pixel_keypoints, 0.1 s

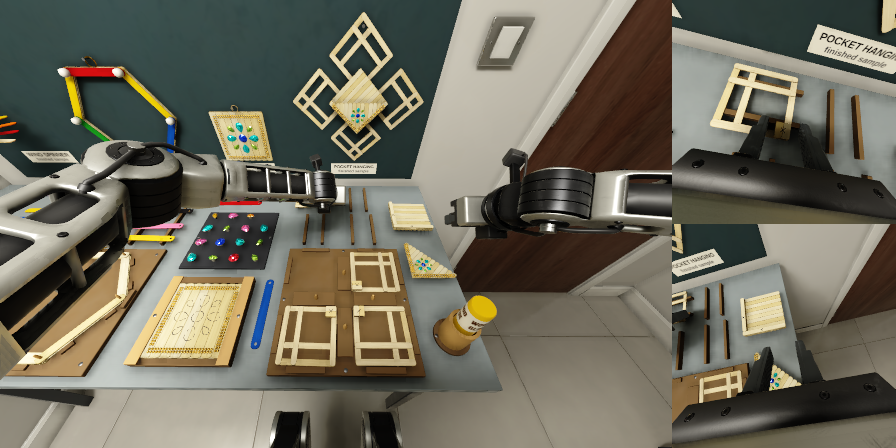R 264 -9 478, 1 11 99, 100 2 -1, 32. L -30 -70 678, 1 3 100, 100 1 -1, 42. Base. Head 0 46. Camera 470, 0 -70 -72

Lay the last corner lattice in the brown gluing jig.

R662478500609492500634492500 L487455500492464500486464500 B500500500 E500499
